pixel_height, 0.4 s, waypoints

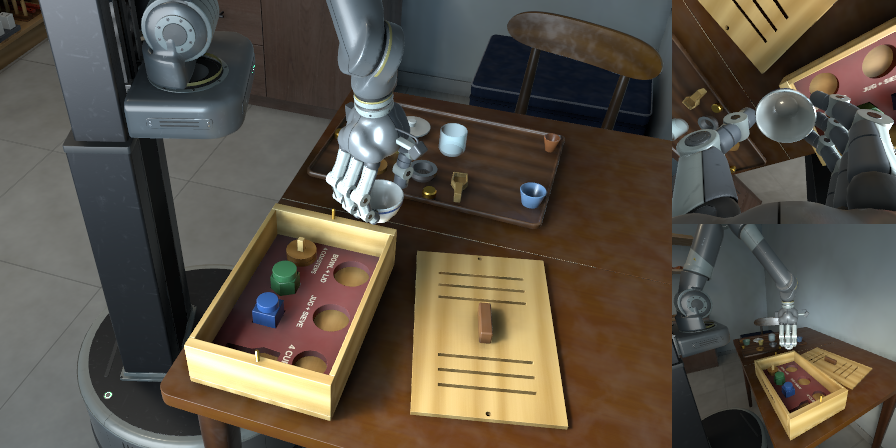R 80 774 1011, 9 99 7, -76 12 -64, 76, tips 0 -50 176, 30 42 178, 0 49 178, -30 42 178. Base. Camera 936, 0 64 77, 100 -1 0

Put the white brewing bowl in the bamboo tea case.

R352228126501513500485t500503500i500501500m500494499r500501500 B500500500
